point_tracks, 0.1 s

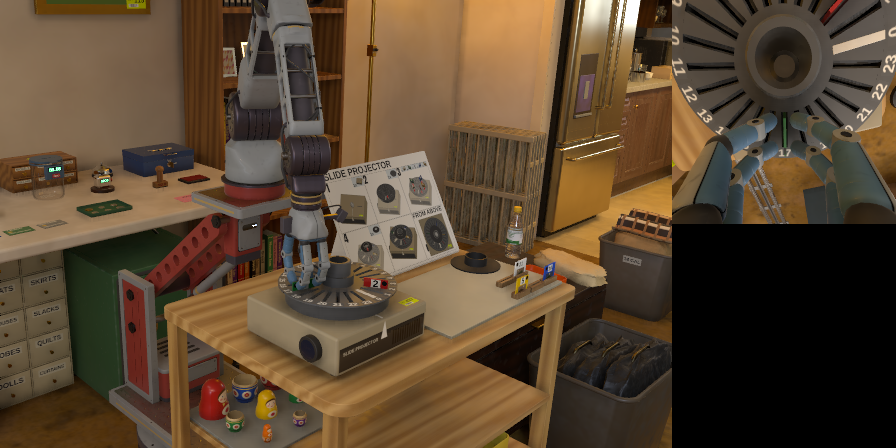R -62 108 1464, -3 95 31, 51 28 -81, 13, tips 18 -15 146, 18 15 146, -18 15 147, -18 -15 147. Base. Camera 1542, 3 -95 -31
0: (304.9, 220.1, 1.427)
1: (299.9, 274.3, 1.477)
2: (307.8, 280.1, 1.450)
3: (0.018, -0.015, 0.146)
4: (0.018, 0.015, 0.146)
5: (-0.018, 0.015, 0.147)
6: (-0.018, -0.015, 0.147)
base: (0.000, 0.000, 0.000)

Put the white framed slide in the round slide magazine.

0: (307.3, 205.4, 1.421)
1: (301.6, 260.0, 1.473)
2: (310.7, 266.3, 1.442)
3: (0.018, -0.017, 0.146)
4: (0.018, 0.017, 0.146)
5: (-0.018, 0.018, 0.147)
6: (-0.018, -0.018, 0.147)
